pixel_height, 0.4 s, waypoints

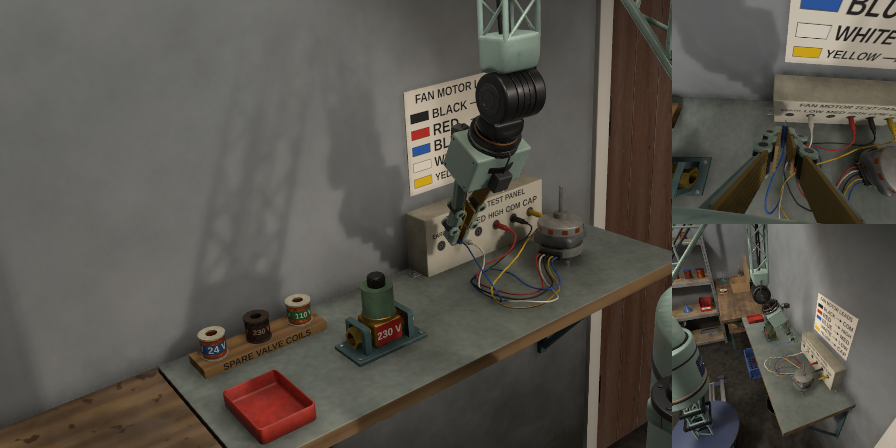R 182 576 1349, -22 87 44, 89 0 46, 11. Base. Camera 697, -4 37 93, 100 10 0

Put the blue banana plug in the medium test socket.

R488217118501489500489 B500500500
